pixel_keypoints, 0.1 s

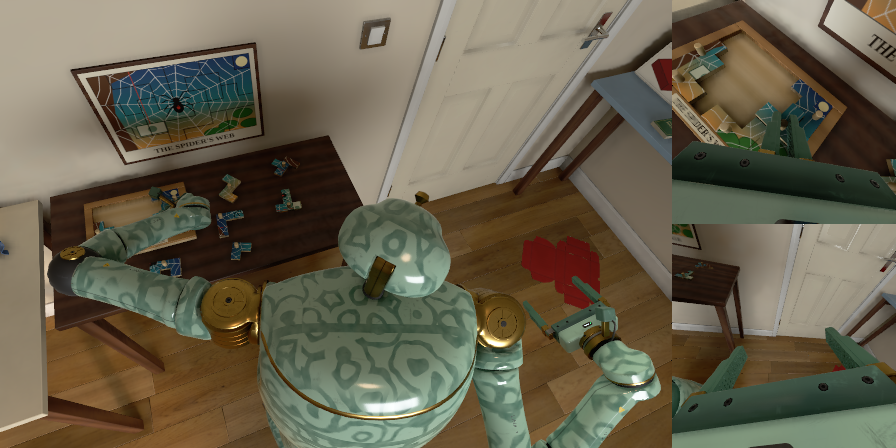R 488 160 877, -22 -55 81, 87 -48 -8, 110. L -489 -37 1121, -66 -5 75, 58 -67 46, 10. Base. Camera 1035, 9 -51 -85

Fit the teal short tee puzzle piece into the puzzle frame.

R754666500 L345481502334476499328483504 B500500500
